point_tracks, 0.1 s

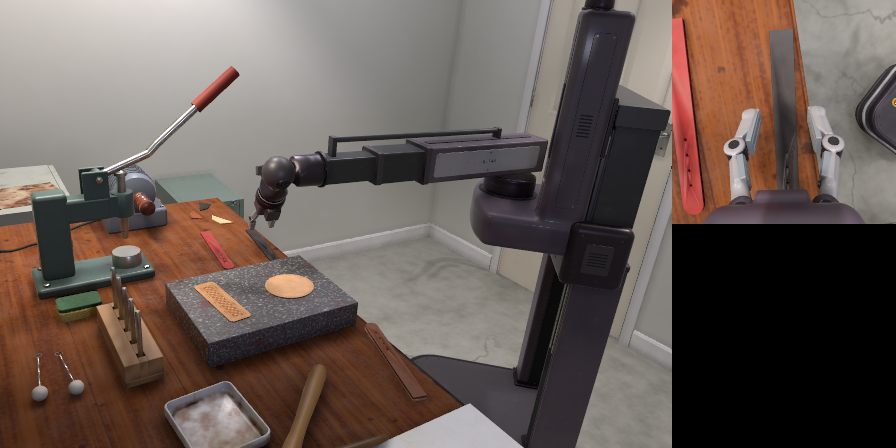R -184 1 1380, -29 58 76, 90 -11 43, 38. Camera 589, 7 -92 -38
0: (270.5, 193.1, 1.289)
1: (249.3, 224.7, 1.368)
2: (271.7, 222.1, 1.392)

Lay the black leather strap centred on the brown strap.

0: (270.3, 203.6, 1.299)
1: (249.2, 234.3, 1.377)
2: (271.4, 231.6, 1.402)
